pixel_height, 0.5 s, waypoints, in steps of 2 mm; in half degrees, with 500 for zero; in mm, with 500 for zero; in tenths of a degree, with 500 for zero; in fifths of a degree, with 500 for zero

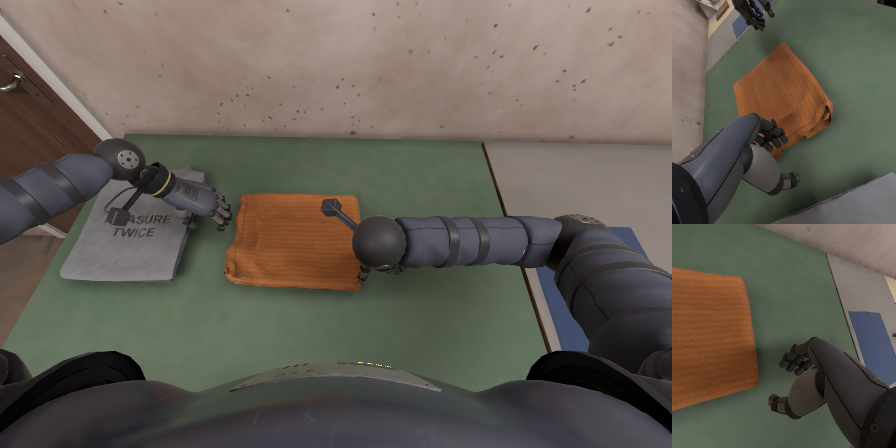R 75 557 207, -21 95 -21, 66 30 69, 45, tips 15 17 124, 21 77 126, 4 77 126, -12 77 122, -28 79 109. L -310 577 327, -17 98 0, -98 -17 -1, 46, tips 15 -16 124, 21 -77 125, 4 -77 125, -13 -78 121, -27 -80 109. Base. Head 0 60. Camera 1491, 0 87 50, 100 0 0

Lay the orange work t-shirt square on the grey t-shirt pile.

R371269466499508500501t500500500m500500500r500500500l499499501 L219210467500496504501t500501500i499500500m500501500l500500500 B500500500
